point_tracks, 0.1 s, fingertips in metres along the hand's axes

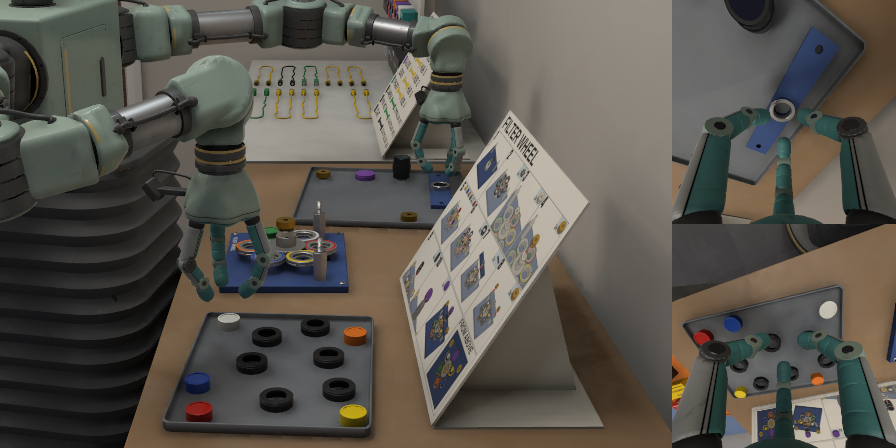R -138 74 1204, -1 94 34, 72 -23 66, 37, tips 0 -26 146, 23 13 146, -23 13 146. L 205 -111 1865, 0 94 33, 56 -27 78, 37, tips 0 27 147, 23 -13 146, -22 -13 146. Base. Camera 573, 1 -94 -33
0: (220.6, 190.6, 1.163)
1: (205.2, 289.3, 1.186)
2: (241.5, 276.8, 1.223)
3 thumb: (0.000, -0.026, 0.146)
4 index: (0.023, 0.013, 0.146)
5 middle: (-0.023, 0.013, 0.146)
10: (444.6, 103.2, 1.825)
11: (449.0, 161.6, 1.887)
12: (434.8, 168.2, 1.843)
13 thumb: (0.000, 0.027, 0.147)
14 index: (0.023, -0.013, 0.146)
15 middle: (-0.022, -0.013, 0.146)
base: (0.000, 0.000, 0.000)

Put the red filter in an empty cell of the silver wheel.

0: (208.8, 220.1, 1.100)
1: (191.3, 323.2, 1.123)
2: (233.2, 311.1, 1.156)
3 thumb: (0.000, -0.027, 0.146)
10: (444.7, 103.3, 1.825)
11: (449.1, 161.6, 1.887)
12: (434.9, 168.3, 1.843)
14 index: (0.022, -0.014, 0.146)
